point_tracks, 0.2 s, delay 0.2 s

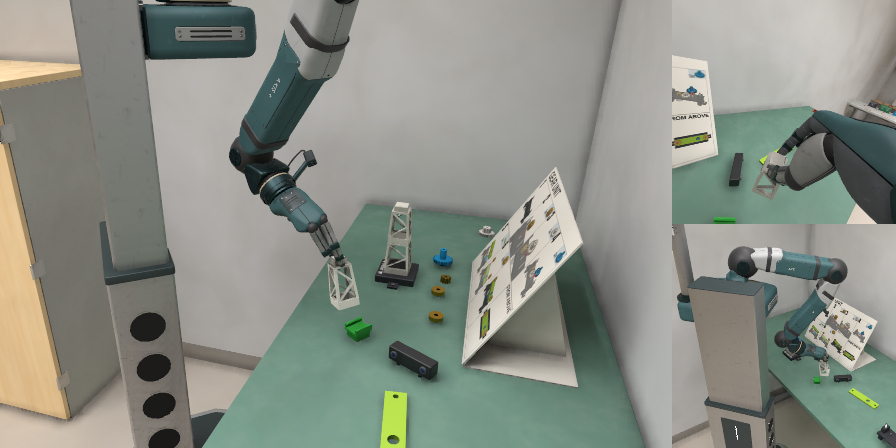R 0 56 895, 50 80 32, 29 19 -94, 8, tips 15 31 124, 16 63 125, 7 45 63. Base. Camera 1355, 2 -92 -39
0: (297.9, 197.9, 0.857)
1: (332.7, 253.8, 0.908)
2: (337.5, 258.0, 0.882)
3: (0.015, 0.031, 0.124)
4: (0.016, 0.063, 0.125)
5: (0.007, 0.045, 0.063)
base: (0.000, 0.000, 0.000)

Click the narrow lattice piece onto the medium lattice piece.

0: (329.3, 160.9, 0.901)
1: (363.1, 212.4, 0.959)
2: (369.7, 212.9, 0.942)
3: (0.016, 0.044, 0.121)
4: (0.017, 0.051, 0.122)
base: (0.000, 0.000, 0.001)
